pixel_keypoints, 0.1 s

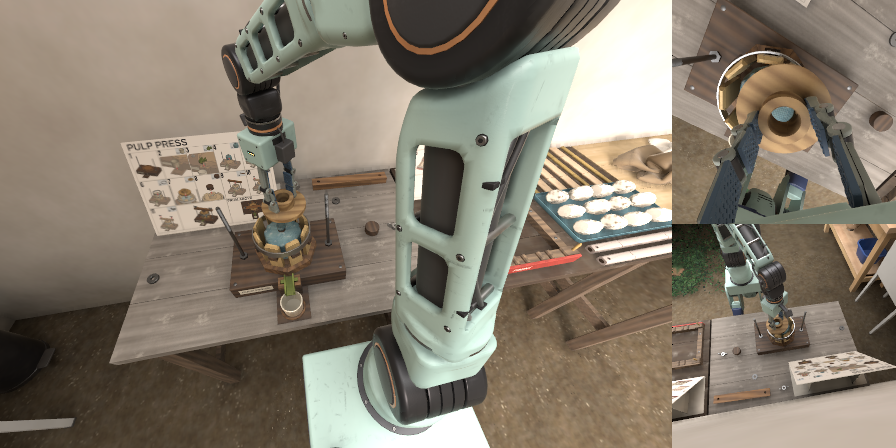R -132 -66 592, -1 62 78, 55 -65 52, 52. Base. Camera 668, 0 -63 -78

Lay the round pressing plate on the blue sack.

R429414495431485499449463491 B500500500
